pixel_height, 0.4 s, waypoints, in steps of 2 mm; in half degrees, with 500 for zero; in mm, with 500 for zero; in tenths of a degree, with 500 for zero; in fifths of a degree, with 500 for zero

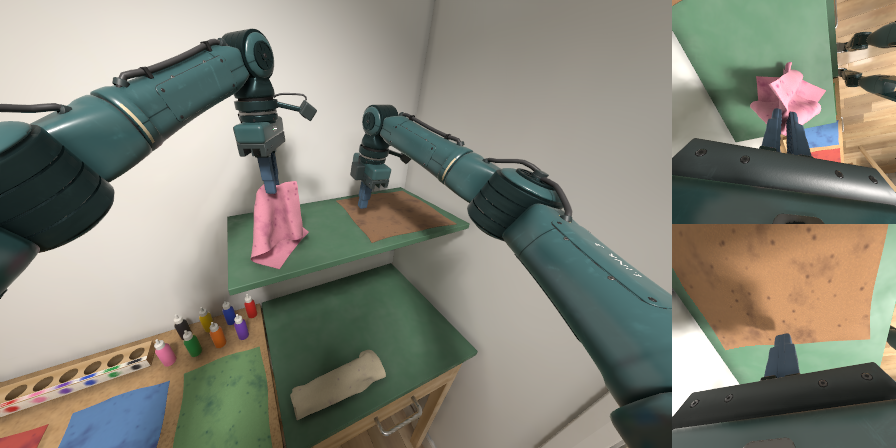R 73 255 554, -11 99 11, 37 14 -92, 0. L -129 159 430, 2 100 4, -9 4 -99, 9. Base. Head -12 30. Camera 1460, 0 50 87, 100 0 0

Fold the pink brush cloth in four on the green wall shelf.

R362202602500500500501 L259183651503471498498 B500500500 E500500
